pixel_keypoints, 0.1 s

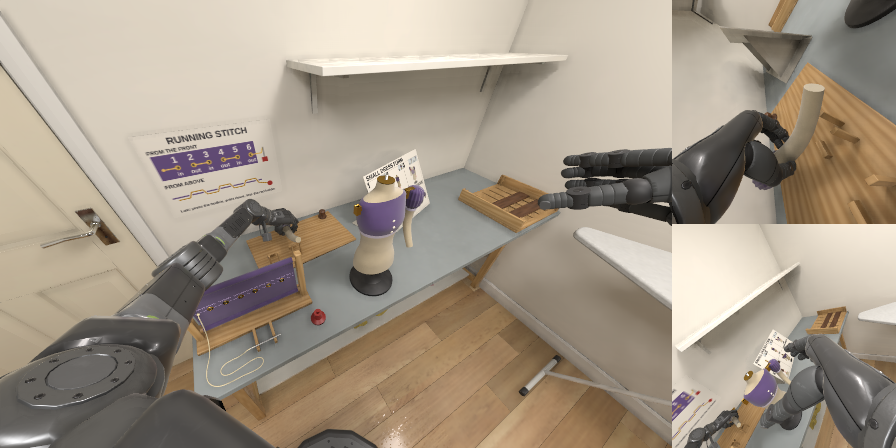R 267 -50 259, -60 -11 79, 74 -45 50, 96, tips 15 -12 123, 21 106 124, 4 106 125, -13 107 122, -28 104 102. L -199 30 927, -4 52 85, -86 42 -30, 24, tips 15 -27 124, 24 -66 126, 6 -67 125, -9 -40 59, -21 -39 54. Base. Camera 690, 0 -77 -63

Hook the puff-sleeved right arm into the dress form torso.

R904426501715465500737410500 L446480487447507490454502486t504465485i498519494m499516493r500499498l500499499 B500500500
